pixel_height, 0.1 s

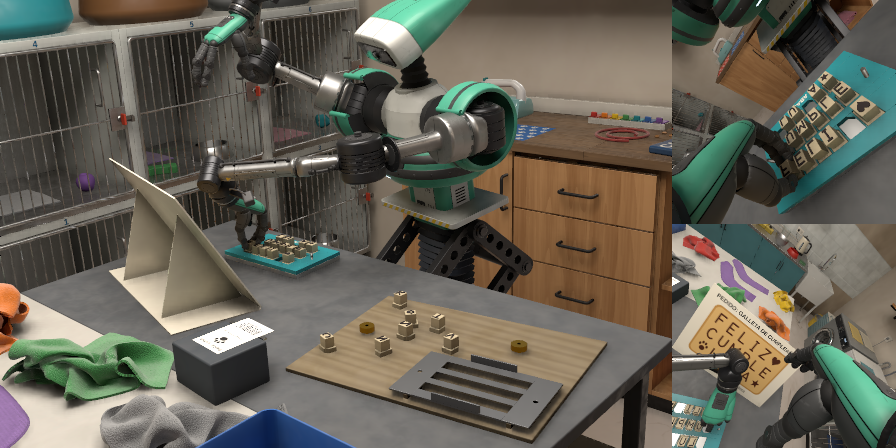R -255 242 1794, 0 100 0, -83 0 -56, 96, tips 15 -12 123, 21 106 124, 4 106 125, -13 107 122, -28 104 102. L -238 621 1776, -13 98 15, -68 2 -73, 15, tips 15 -31 124, 23 -62 125, 6 -61 125, -10 -43 56, -22 -42 51. Base. Camera 667, -2 32 95, 100 6 0

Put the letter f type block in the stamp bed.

R226077425 L249241046500500500485t501484495i499508497m500508497r500500500l501500500
